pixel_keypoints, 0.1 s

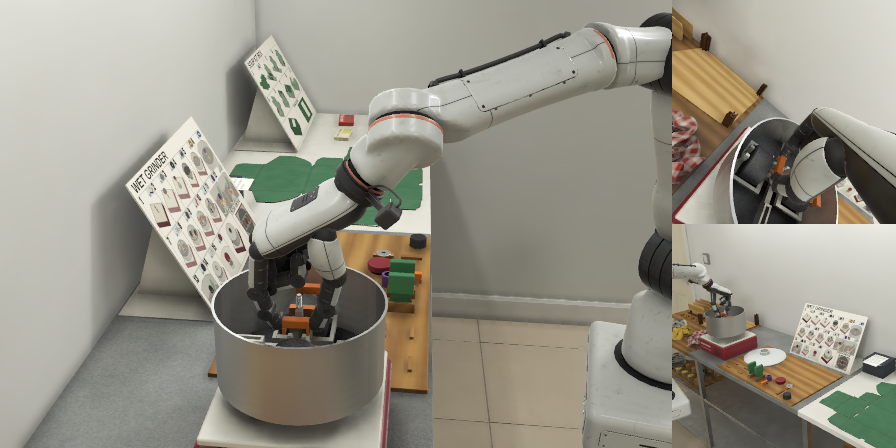R -52 122 1023, 1 88 48, -100 -4 8, 16, tips 21 40 176, 22 92 178, 9 64 90, -14 60 79, -31 60 72. Base. Camera 1541, 1 -91 -41

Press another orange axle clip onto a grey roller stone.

R456524503468643503452642502t501512497i501488497m500500500r500500500l501500500 B500500500
